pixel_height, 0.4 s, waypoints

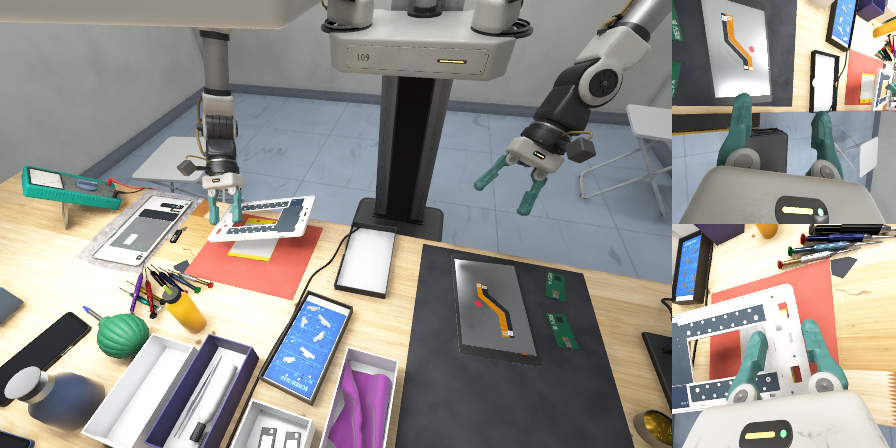R -261 451 463, 4 69 -73, -97 19 13, 38. L 264 354 390, -51 77 -39, -83 -33 44, 67. Camera 513, -4 72 69, 100 5 0

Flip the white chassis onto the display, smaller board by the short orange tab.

R250215083479488472487 L484182174526483520495
